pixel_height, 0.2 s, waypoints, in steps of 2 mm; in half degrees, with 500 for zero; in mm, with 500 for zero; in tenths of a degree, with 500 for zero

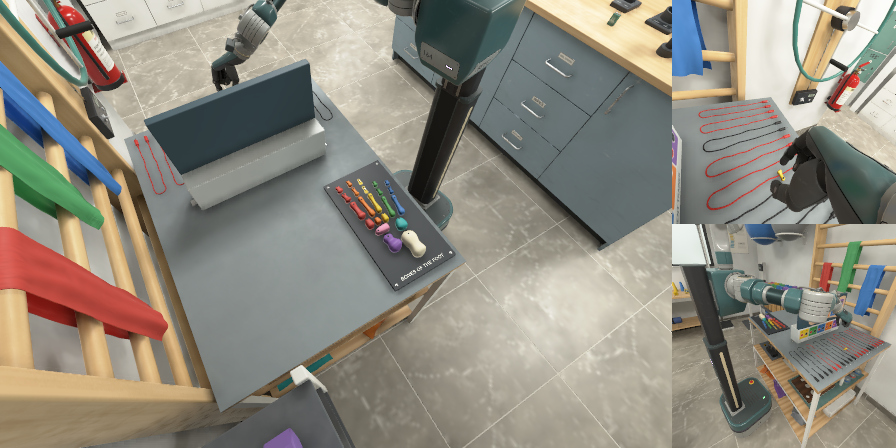R -370 717 889, -10 94 -34, -95 1 31, 12, tips 15 27 124, 15 67 125, 6 43 74, -10 40 66, -21 39 60. Base. Camera 1692, -2 88 48, 100 2 0

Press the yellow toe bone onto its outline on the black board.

R226103458498535503499t500501500i500499500m500500500r500500499l500500499 B500500500
